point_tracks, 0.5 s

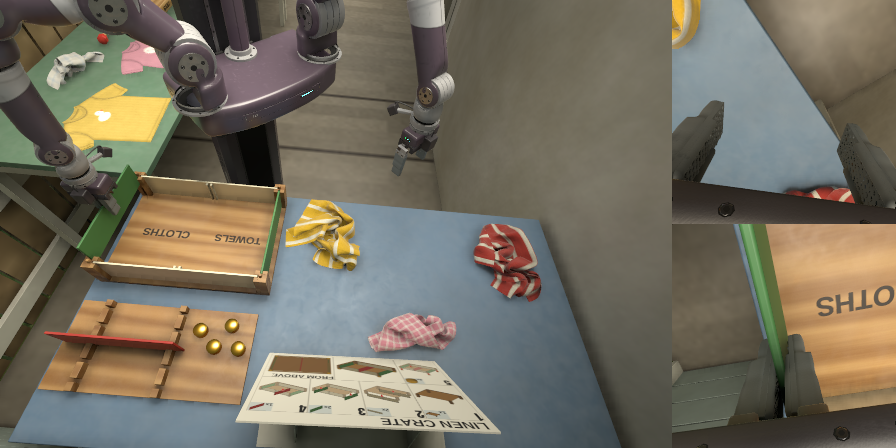R -617 -42 852, -6 55 83, 100 9 1, 10. L 208 -176 880, -6 55 83, 75 -52 40, 94. Base. Camera 1644, 6 -55 -83
0: (83.1, 178.3, 0.752)
1: (104.5, 207.1, 0.852)
2: (115.4, 208.1, 0.852)
10: (420.6, 126.6, 0.780)
11: (421.1, 152.1, 0.903)
12: (394.7, 170.0, 0.857)
base: (0.000, 0.000, 0.000)

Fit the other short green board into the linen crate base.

0: (86.5, 181.6, 0.763)
1: (109.0, 209.9, 0.862)
2: (116.3, 210.5, 0.863)
10: (420.7, 126.6, 0.780)
11: (421.2, 152.1, 0.903)
12: (394.8, 170.0, 0.857)
